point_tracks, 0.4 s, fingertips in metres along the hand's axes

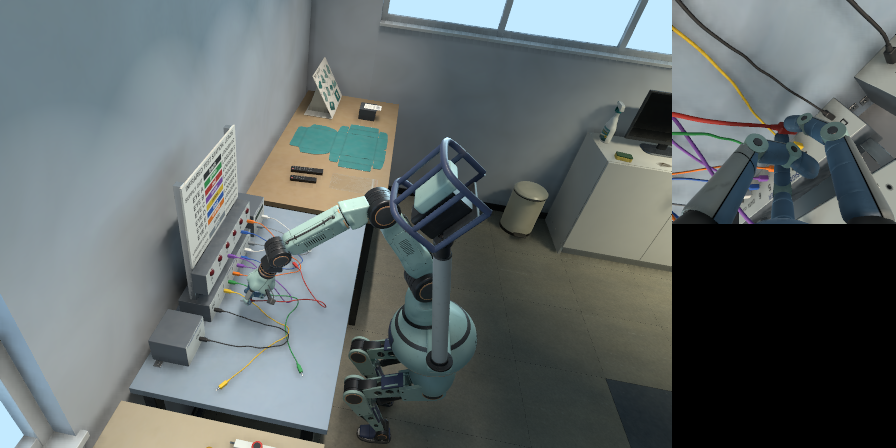R -292 259 1511, -45 69 57, -89 -37 -25, 18, tips 0 27 104, 11 3 144, -12 4 145. Base. Camera 1236, 10 -79 -61
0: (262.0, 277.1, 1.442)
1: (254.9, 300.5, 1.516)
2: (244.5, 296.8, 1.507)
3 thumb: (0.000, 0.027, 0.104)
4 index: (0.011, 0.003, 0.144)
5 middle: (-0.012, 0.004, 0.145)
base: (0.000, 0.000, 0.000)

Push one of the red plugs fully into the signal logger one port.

0: (244.0, 283.6, 1.465)
1: (234.7, 304.0, 1.540)
2: (228.8, 300.7, 1.537)
3 thumb: (0.000, 0.027, 0.105)
4 index: (-0.001, 0.001, 0.139)
5 middle: (-0.002, 0.001, 0.140)
